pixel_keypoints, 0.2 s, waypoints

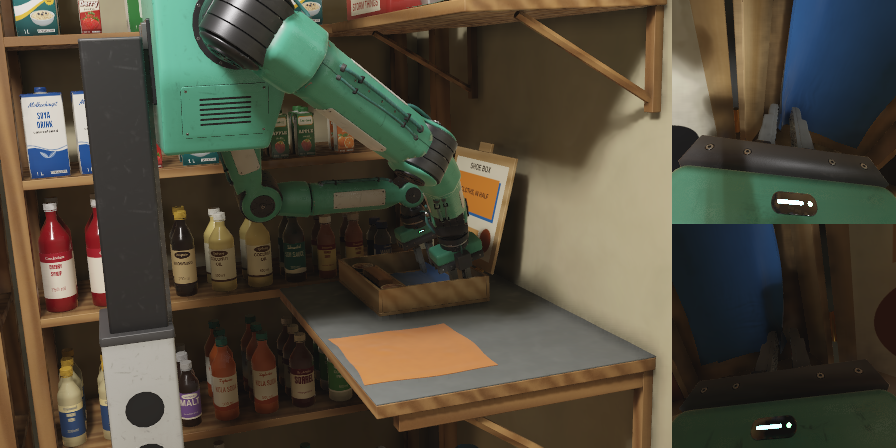R 290 144 1841, 22 84 50, 92 -35 18, 17. L 234 105 2039, 29 89 36, -91 37 -19, 17. Base. Camera 560, -5 -98 -20

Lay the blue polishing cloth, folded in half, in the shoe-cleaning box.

R619521500619590500633582500 L581491499586557500599549500 B500500500
